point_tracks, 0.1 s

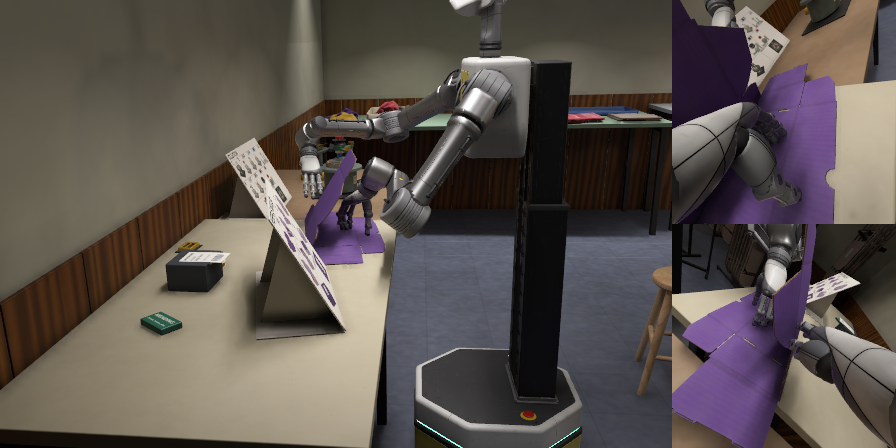R -73 -96 2244, 3 98 21, 7 21 -97, 42, tips 30 105 101, 30 159 99, 5 166 110, -19 157 105. L 73 14 2077, 3 96 28, 66 19 -73, 78, tips 11 -3 134, 25 -98 135, 5 -95 134, -11 -99 131. Base. Camera 1385, -3 -96 -28
0: (313.2, 162.1, 2.218)
1: (314.1, 194.5, 2.274)
2: (314.8, 197.5, 2.213)
3: (0.030, 0.105, 0.101)
4: (0.030, 0.159, 0.099)
5: (0.005, 0.166, 0.110)
6: (-0.019, 0.157, 0.105)
10: (356.6, 191.4, 2.043)
11: (367.6, 230.1, 2.041)
12: (347.1, 224.2, 2.112)
13: (0.011, -0.003, 0.134)
14: (0.025, -0.098, 0.135)
15: (0.005, -0.095, 0.134)
16: (-0.011, -0.099, 0.131)
base: (0.000, 0.000, 0.000)

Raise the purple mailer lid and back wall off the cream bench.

0: (318.1, 168.8, 2.221)
1: (319.0, 200.4, 2.281)
2: (320.3, 204.2, 2.223)
4: (0.032, 0.157, 0.101)
5: (0.005, 0.166, 0.109)
10: (356.6, 195.0, 2.046)
11: (368.1, 233.5, 2.043)
12: (347.6, 228.0, 2.114)
13: (0.011, -0.005, 0.134)
14: (0.024, -0.098, 0.135)
15: (0.006, -0.099, 0.136)
16: (-0.011, -0.100, 0.131)
